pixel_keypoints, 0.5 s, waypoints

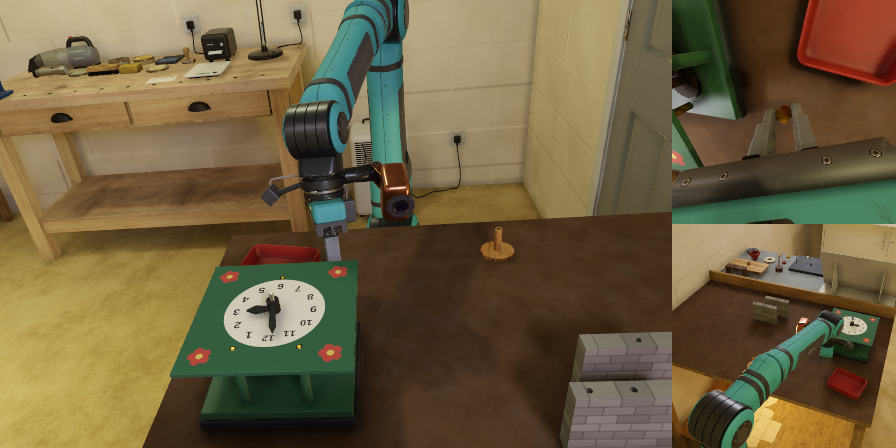R -3 73 854, 12 96 26, -13 -24 96, 20. Base. Camera 1453, -10 -85 -51

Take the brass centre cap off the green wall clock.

R490489522504601518498582533 B500500500
